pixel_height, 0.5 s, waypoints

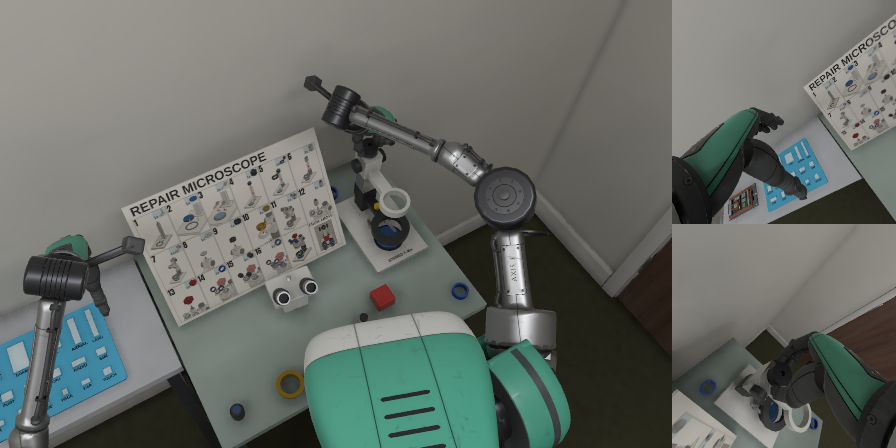R 90 991 838, -1 100 0, 75 1 66, 34, tips 15 22 125, 24 71 126, 6 71 125, -10 41 60, -22 40 54. L -381 889 459, 0 100 0, 48 0 -88, 96, tips 15 12 123, 21 -106 124, 4 -106 125, -13 -107 122, -28 -104 102. Base. Camera 1229, 2 84 54, 100 -2 0

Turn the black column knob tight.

R369144238500422500508t501496500i500504500m500503500r500500501l500500500 L092279341 B500500500
